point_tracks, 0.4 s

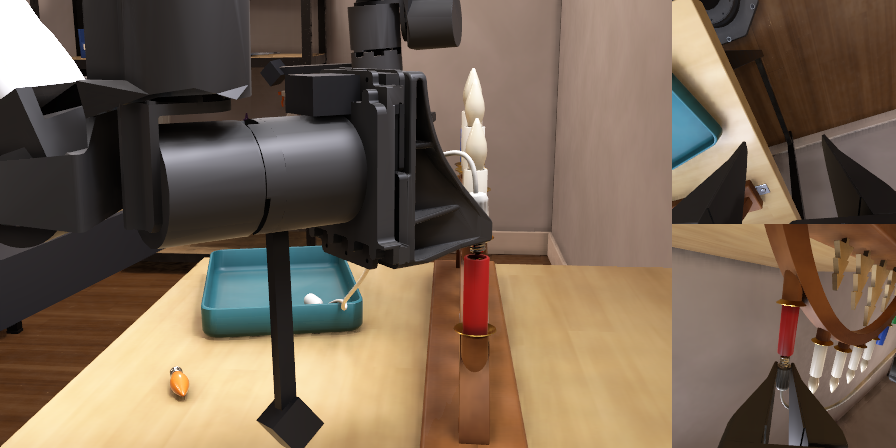R 77 3 494, 85 -12 52, -53 -18 83, 13. L 15 -55 986, 8 97 23, 35 -24 90, 75. Camera 257, -1 -97 -23
0: (287.0, 257.4, 0.431)
1: (485.0, 233.8, 0.480)
2: (447.9, 223.6, 0.507)
10: (339.8, 73.1, 0.959)
11: (360.5, 169.1, 1.029)
12: (333.1, 184.4, 0.943)

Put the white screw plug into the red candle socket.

0: (288.4, 268.1, 0.432)
1: (483.7, 241.1, 0.482)
2: (450.8, 232.1, 0.506)
10: (339.8, 73.1, 0.959)
11: (360.5, 169.1, 1.029)
12: (333.1, 184.5, 0.943)
